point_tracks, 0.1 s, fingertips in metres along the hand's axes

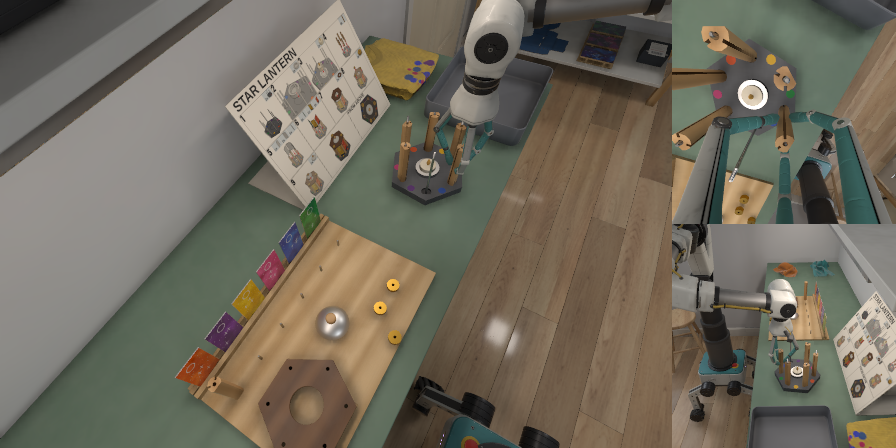R 268 -132 785, 9 53 84, 77 50 -40, 16, tips 0 -14 198, 14 7 199, -12 8 199. Base. Camera 706, -8 -52 -85
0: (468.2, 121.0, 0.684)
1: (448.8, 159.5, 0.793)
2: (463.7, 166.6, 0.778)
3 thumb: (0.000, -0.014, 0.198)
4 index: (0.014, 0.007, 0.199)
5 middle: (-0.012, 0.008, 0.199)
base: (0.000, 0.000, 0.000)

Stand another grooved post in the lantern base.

0: (468.4, 121.8, 0.687)
1: (452.0, 161.5, 0.792)
2: (460.7, 165.6, 0.783)
3 thumb: (0.000, 0.001, 0.193)
4 index: (-0.008, -0.004, 0.190)
5 middle: (0.007, -0.004, 0.191)
